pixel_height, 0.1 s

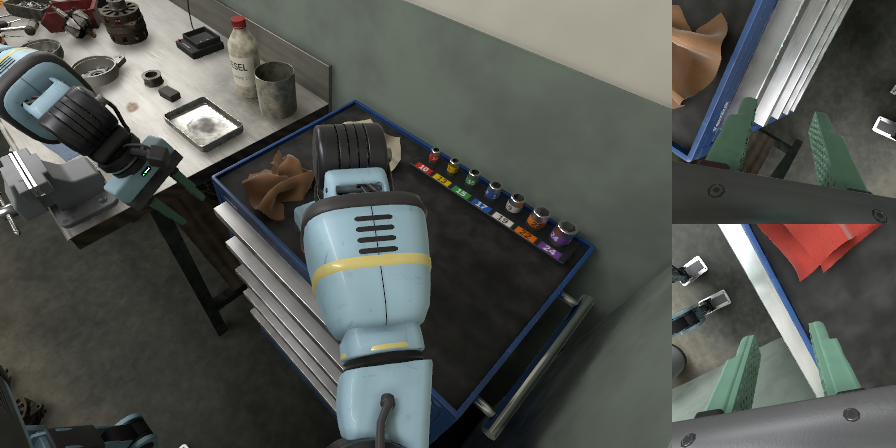R 5 479 331, -5 99 9, 88 1 47, 41. L -257 513 453, 43 90 6, -51 30 -81, 43. Base. Camera 761, 1 78 63, 100 -1 0

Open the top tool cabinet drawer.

R335253282 L189212231512505490500
